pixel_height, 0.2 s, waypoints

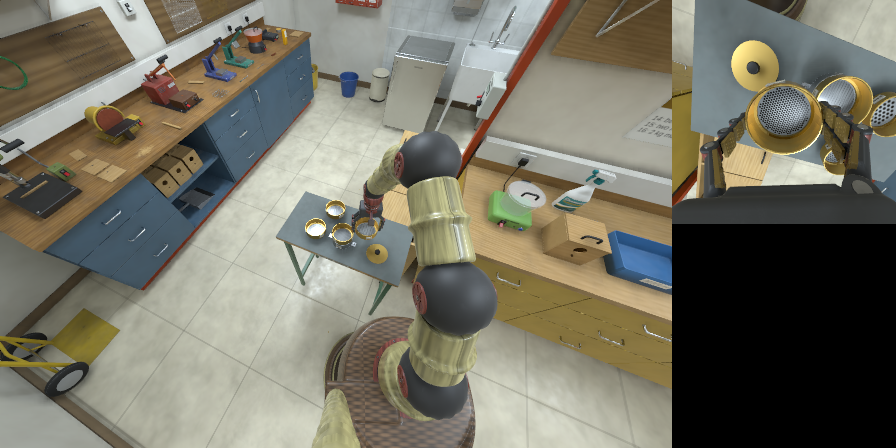R 145 898 548, 1 100 -1, -100 1 4, 105. Camera 1025, 0 84 54, 100 0 0

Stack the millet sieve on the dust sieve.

R345226124500500500490
